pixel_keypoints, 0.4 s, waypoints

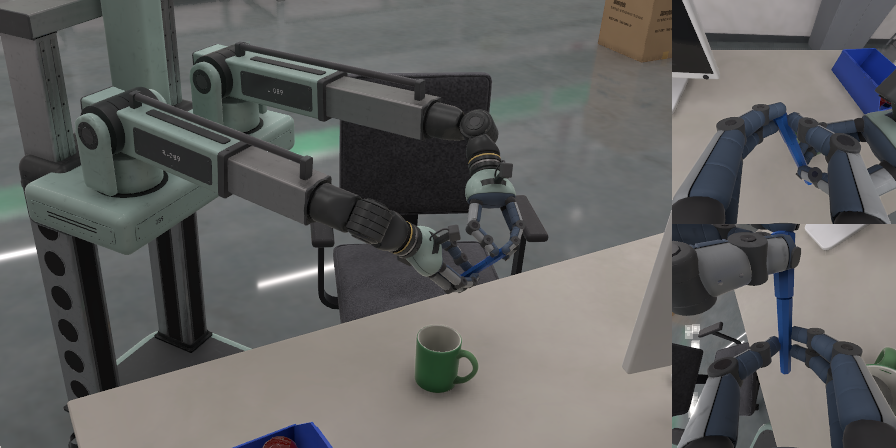R 235 86 1433, 74 37 56, 3 81 -58, 7, tips 0 -11 144, 12 13 146, -12 13 146. L 284 42 1380, 7 89 -45, -98 -2 -19, 4, tips 0 12 145, 12 -6 146, -12 -13 147. Camera 975, 1 -86 -50

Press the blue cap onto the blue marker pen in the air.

R584535500628563499629577502t500528482i500477488m500475487 L651445500654535499670535500t500503500i500498500m500498500
